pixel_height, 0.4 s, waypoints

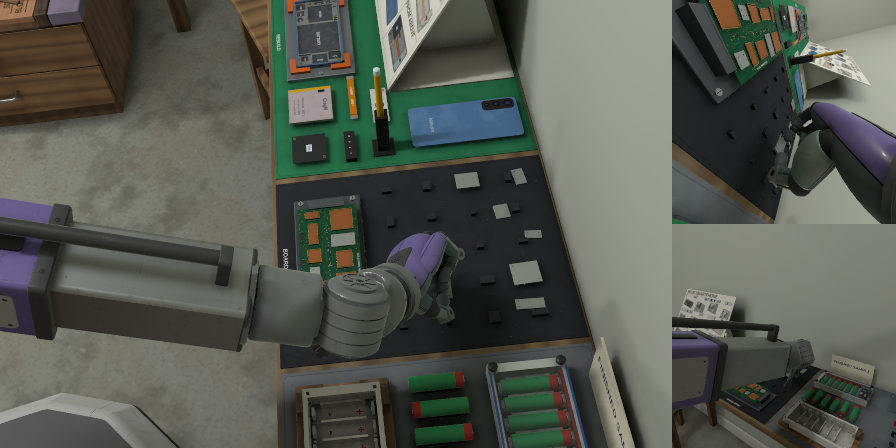R 51 866 523, 61 79 6, -4 -4 100, 4, tips 18 30 104, 18 65 105, 7 34 78, -8 29 71, -17 31 63. Base. Camera 908, -8 81 59, 99 10 0

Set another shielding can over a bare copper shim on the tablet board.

R379262042501495500497t500502499i501496498m500500500r500500499l501500500
